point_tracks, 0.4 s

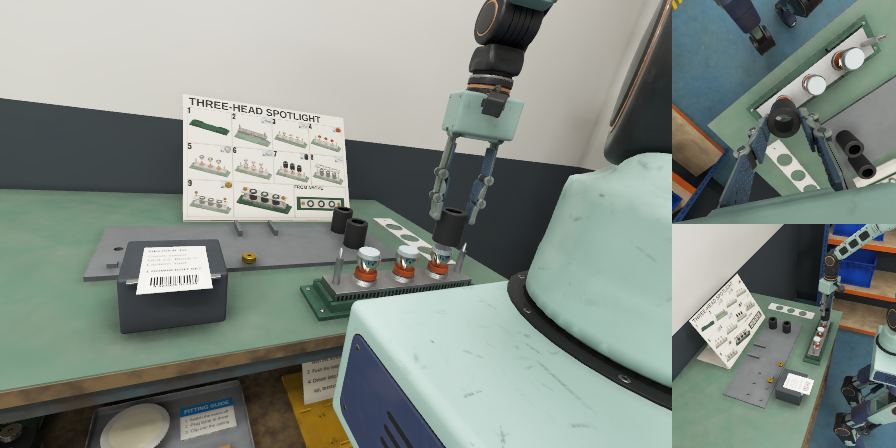R 202 -26 565, -15 93 32, -99 -13 -8, 47. Base. Camera 291, 15 -93 -33
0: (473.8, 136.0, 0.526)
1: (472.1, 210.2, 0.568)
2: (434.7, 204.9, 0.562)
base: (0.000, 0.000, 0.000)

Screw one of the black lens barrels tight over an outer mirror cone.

0: (472.6, 140.7, 0.530)
1: (468.4, 213.8, 0.572)
2: (435.3, 208.9, 0.567)
